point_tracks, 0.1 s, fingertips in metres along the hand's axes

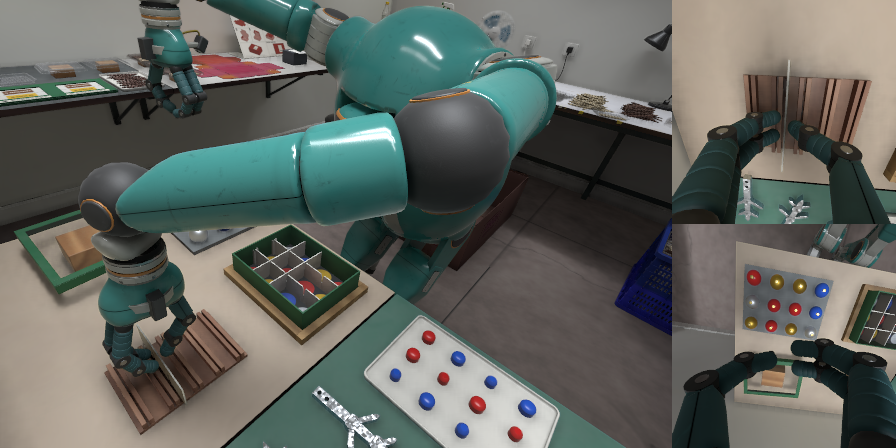R -301 -208 657, -10 81 58, 86 36 -36, 13, tips 0 -15 130, 12 15 130, -12 15 130. L -240 171 462, -14 83 54, 67 -31 67, 8, tips 0 13 146, 12 -12 146, -12 -12 146. Base. Camera 478, 10 -81 -58
0: (165.0, 43.5, 0.587)
1: (170.8, 111.5, 0.662)
2: (182.9, 115.8, 0.651)
3 thumb: (0.000, -0.015, 0.130)
4 index: (0.012, 0.015, 0.130)
5 middle: (-0.012, 0.015, 0.130)
10: (141.8, 285.1, 0.398)
11: (166.1, 345.5, 0.471)
12: (145.0, 357.0, 0.453)
13 thumb: (0.000, 0.013, 0.146)
14 index: (0.012, -0.012, 0.146)
15 middle: (-0.012, -0.012, 0.146)
base: (0.000, 0.000, 0.000)

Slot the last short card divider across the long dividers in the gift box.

10: (142.4, 287.0, 0.399)
11: (166.4, 346.9, 0.473)
12: (145.4, 358.5, 0.454)
13 thumb: (0.000, 0.012, 0.145)
14 index: (0.012, -0.011, 0.146)
15 middle: (-0.012, -0.011, 0.146)
